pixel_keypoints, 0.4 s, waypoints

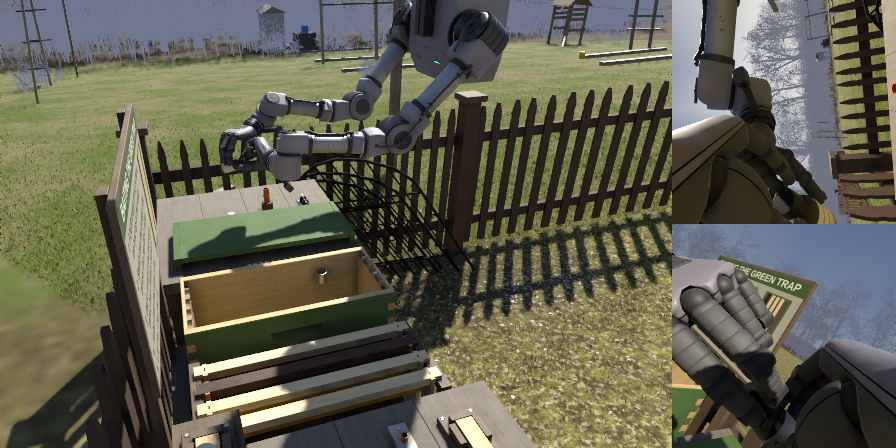R -317 -187 1510, -23 97 -11, -48 -21 -85, 26, tips 15 24 124, 22 65 126, 5 65 125, -12 43 56, -28 41 51. L -278 -189 1493, -87 18 45, -17 75 -64, 31, tips 15 -24 124, 23 -70 125, 5 -70 125, -11 -40 66, -27 -38 59. Base. Camera 783, -1 -88 -47

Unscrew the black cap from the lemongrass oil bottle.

R398349479400409495393409503t504539483i498478491m500482492r500499500l500500500 L440391499402406493414407507t501500500i500499500m500499500r500499500l500500500 B500500500
